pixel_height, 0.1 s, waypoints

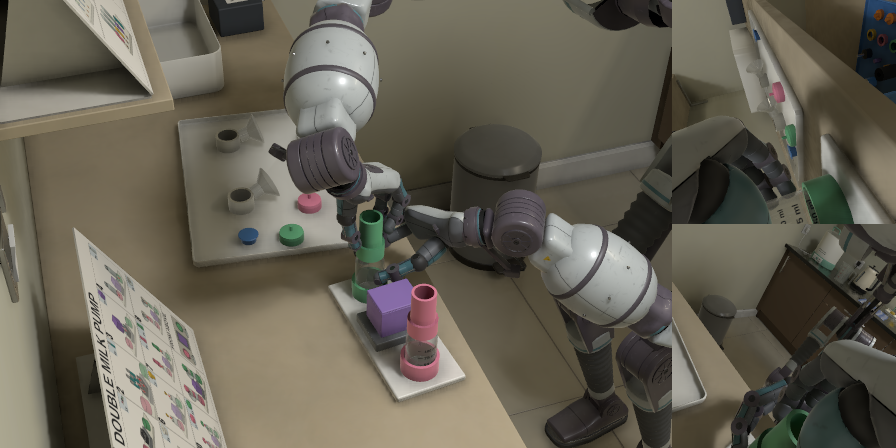R 40 1064 1276, 1 100 4, 71 -4 71, 44, tips 22 25 153, 34 90 154, 9 90 154. L 49 1140 1282, -84 37 -39, 42 1 -91, 41, tips 22 -26 153, 34 -88 155, 9 -88 154. Base. Camera 1213, -1 64 77, 100 1 0

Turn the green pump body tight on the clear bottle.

R368229150501501500498t500502500i500500500m500499500 L374262074501500501486t505464489i498518496m499516495 B500500500
